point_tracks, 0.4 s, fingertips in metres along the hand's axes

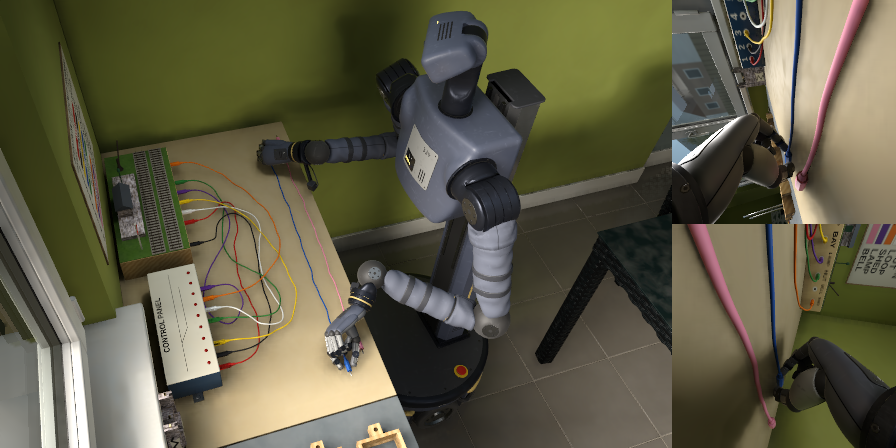R -213 -218 2028, -32 -22 92, -94 17 -28, 9, tips 13 30 124, 15 64 125, 6 44 74, -10 40 66, -21 39 59. L 25 335 1567, 20 98 -8, 94 -17 28, 8, tips 13 -31 124, 15 -63 125, 6 -44 74, -10 -40 66, -22 -39 60. Base. Camera 1413, 5 -65 -76
0: (275.8, 158.4, 1.917)
1: (271.3, 152.7, 2.032)
2: (262.3, 154.0, 2.024)
3 thumb: (0.013, 0.030, 0.124)
4 index: (0.015, 0.064, 0.125)
5 middle: (0.006, 0.044, 0.074)
6 ring: (-0.010, 0.040, 0.066)
7 little: (-0.021, 0.039, 0.059)
10: (335.6, 312.7, 1.576)
11: (350.8, 360.5, 1.571)
12: (340.0, 363.1, 1.563)
13 thumb: (0.013, -0.031, 0.124)
14 index: (0.015, -0.063, 0.125)
15 middle: (0.006, -0.044, 0.074)
16 ring: (-0.010, -0.040, 0.066)
17 little: (-0.022, -0.039, 0.060)
base: (0.000, 0.000, 0.000)

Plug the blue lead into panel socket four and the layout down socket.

0: (275.6, 158.5, 1.918)
1: (269.7, 153.1, 2.031)
2: (263.5, 154.1, 2.026)
3 thumb: (0.015, 0.038, 0.125)
4 index: (0.015, 0.057, 0.125)
5 middle: (0.006, 0.044, 0.073)
6 ring: (-0.010, 0.040, 0.065)
10: (335.6, 313.3, 1.577)
11: (349.3, 361.4, 1.571)
12: (341.5, 363.3, 1.566)
13 thumb: (0.016, -0.036, 0.124)
14 index: (0.016, -0.057, 0.126)
17 little: (-0.021, -0.039, 0.060)
